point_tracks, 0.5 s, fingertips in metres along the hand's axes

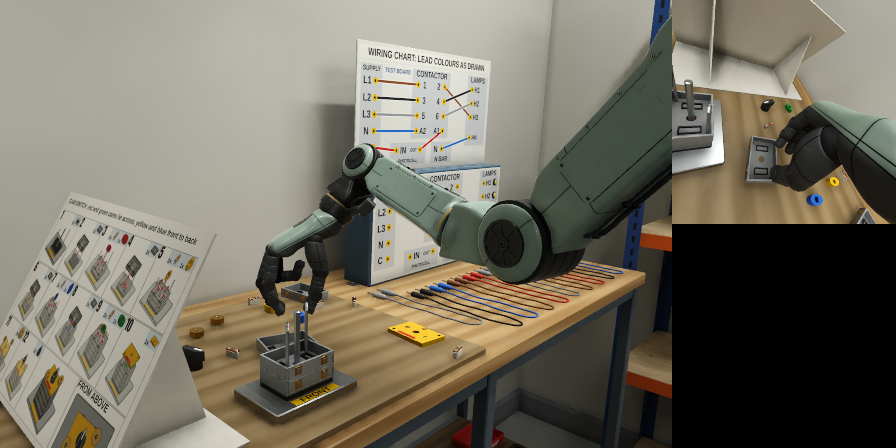R -71 136 932, -2 99 11, -100 -1 -6, 30, tips 19 31 149, 31 80 150, 8 80 150, -13 48 80. Base. Camera 399, 2 -98 -19
0: (293.7, 232.8, 0.918)
1: (307.7, 302.7, 0.933)
2: (278.3, 302.6, 0.930)
3 thumb: (0.019, 0.031, 0.149)
4 index: (0.031, 0.080, 0.150)
5 middle: (0.008, 0.080, 0.150)
6 ring: (-0.013, 0.048, 0.080)
base: (0.000, 0.000, 0.000)

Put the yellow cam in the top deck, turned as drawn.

0: (290.4, 237.0, 0.961)
1: (304.3, 302.7, 0.982)
2: (276.9, 304.7, 0.968)
5 middle: (0.008, 0.081, 0.150)
6 ring: (-0.013, 0.048, 0.079)
